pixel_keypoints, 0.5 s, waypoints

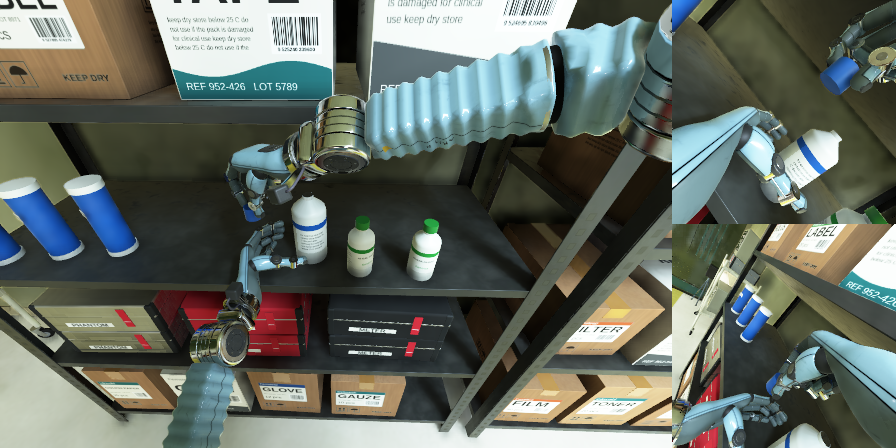R -152 -35 492, -12 74 67, -80 -47 38, 4, tips 17 68 127, 16 110 128, 7 68 80, -10 64 58, -22 62 51. L -107 42 618, 87 -30 39, 50 52 -69, 108, tips 16 -23 126, 25 -155 127, 6 -155 127, -11 -156 122, -28 -155 104. Camera 493, 0 -80 -60

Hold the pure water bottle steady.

R408377500419473502412466498t499506499i501489498m501500496r500500500l501500501 L431529573t500497500i500502500m500502500r500503500l500501501
